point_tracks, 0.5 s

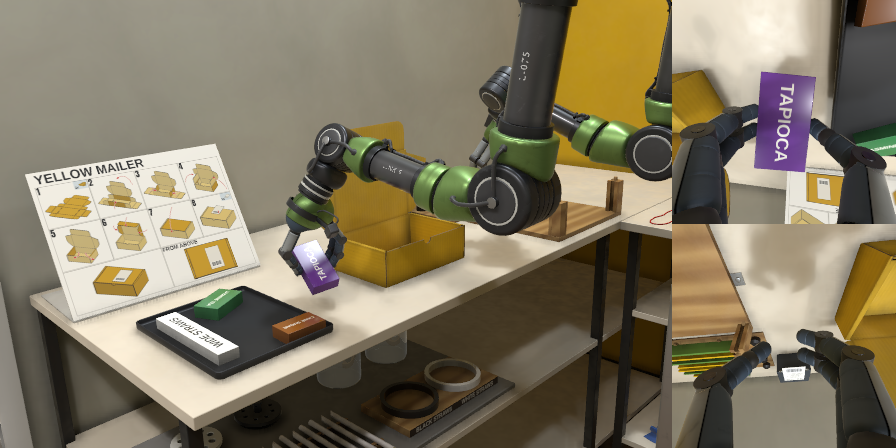R 350 -121 1579, -24 79 56, -74 22 -63, 28, tips 0 -23 145, 12 22 146, -12 22 146. L -42 74 1275, 5 83 56, -88 30 -37, 50, tips 0 33 145, 12 -33 146, -12 -33 147. Base. Camera 1306, -5 -96 -28
0: (502.6, 126.9, 1.512)
1: (489.5, 169.7, 1.594)
2: (477.3, 173.2, 1.564)
3: (0.000, -0.023, 0.145)
4: (0.012, 0.022, 0.146)
5: (-0.012, 0.022, 0.146)
10: (308.7, 208.6, 1.208)
11: (296.5, 267.6, 1.262)
12: (329.2, 255.9, 1.287)
13: (0.000, 0.033, 0.145)
14: (0.012, -0.033, 0.146)
15: (-0.012, -0.033, 0.147)
base: (0.000, 0.000, 0.000)

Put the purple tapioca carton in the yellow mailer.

0: (502.7, 126.8, 1.512)
1: (489.6, 169.7, 1.594)
2: (477.5, 173.1, 1.564)
4: (0.012, 0.021, 0.146)
10: (348.5, 197.5, 1.218)
11: (334.0, 241.3, 1.306)
12: (346.2, 220.4, 1.334)
13: (0.000, 0.024, 0.143)
14: (0.012, -0.025, 0.145)
15: (-0.012, -0.025, 0.145)
